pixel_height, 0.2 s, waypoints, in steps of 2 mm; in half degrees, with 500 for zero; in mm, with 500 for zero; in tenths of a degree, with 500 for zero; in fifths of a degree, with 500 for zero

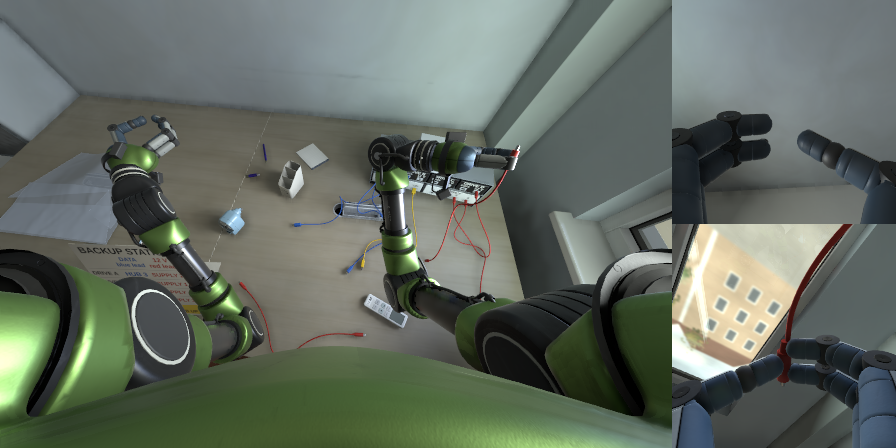R 337 318 304, 100 -2 -8, 8 64 76, 2, tips 0 -9 127, 12 10 131, -12 10 131. L -422 341 455, 9 -13 99, -99 -11 8, 20, tips 0 19 129, 12 -18 130, -12 -18 130. Base. Head 0 62. Camera 1595, 0 88 47, 100 0 0

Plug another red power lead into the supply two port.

R495171605473499503498t500511493i500489493m500489493 L151118627500500500500t500500500i500500500m500500500 B500500500 E500500
